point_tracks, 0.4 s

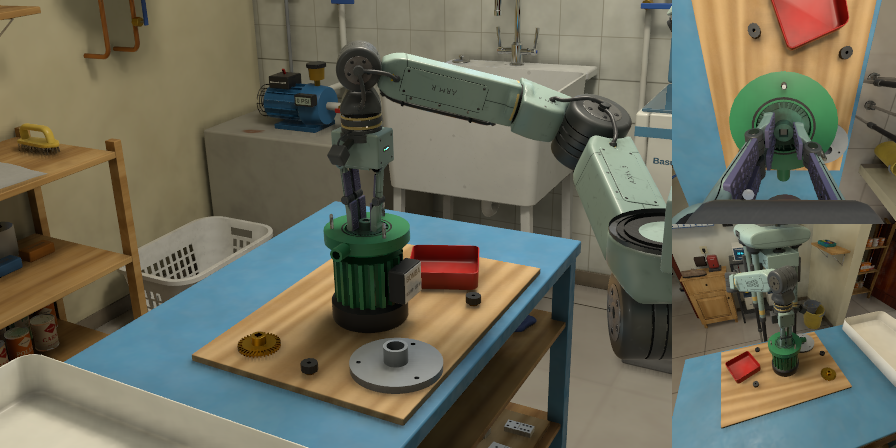R 49 -10 1351, 6 93 36, 84 15 -52, 22. Base. Camera 676, -6 -93 -37
0: (361.7, 145.2, 1.308)
1: (353.9, 215.1, 1.362)
2: (376.6, 218.9, 1.340)
base: (0.000, 0.000, 0.000)

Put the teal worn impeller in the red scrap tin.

0: (361.6, 126.7, 1.297)
1: (359.5, 198.8, 1.346)
2: (370.3, 200.5, 1.335)
